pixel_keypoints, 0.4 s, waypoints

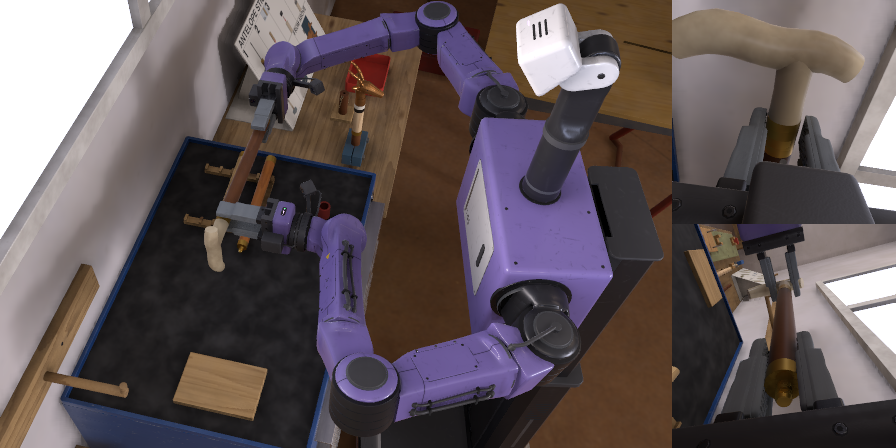R -150 -184 1393, -21 77 -60, 1 -61 -79, 23. L -197 -13 1258, -98 -19 9, 4 -60 -80, 30. Base. Camera 1237, 6 -60 -80

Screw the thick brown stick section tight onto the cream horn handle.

R429337469413409465412391469 L460479520396448522398472518 B500500500
